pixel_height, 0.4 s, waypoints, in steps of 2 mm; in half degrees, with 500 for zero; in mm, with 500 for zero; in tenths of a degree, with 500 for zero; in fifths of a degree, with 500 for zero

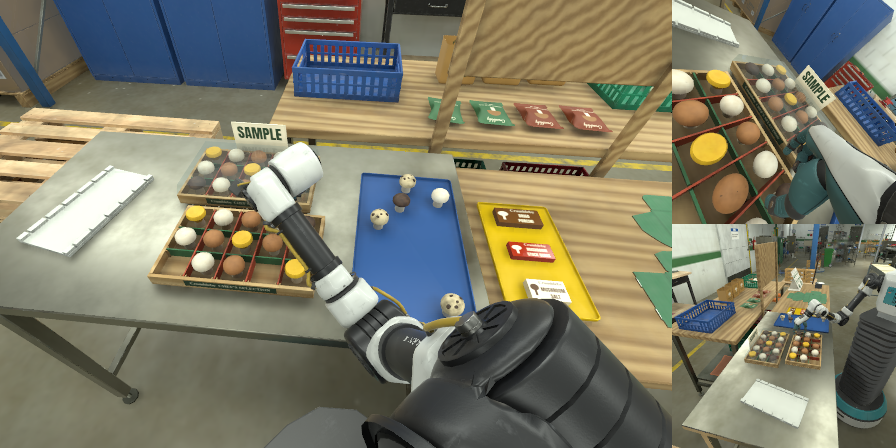R -112 538 538, 0 100 0, -37 0 93, 41, tips 15 8 124, 15 85 125, 7 44 74, -10 41 66, -21 39 59. Base. Head -43 46. Camera 1471, 1 73 68, 100 -2 0

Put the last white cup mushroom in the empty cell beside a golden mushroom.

R335202466500553500500t500500500i500500500m500500500r500500500l500500499 B500500500 E501500
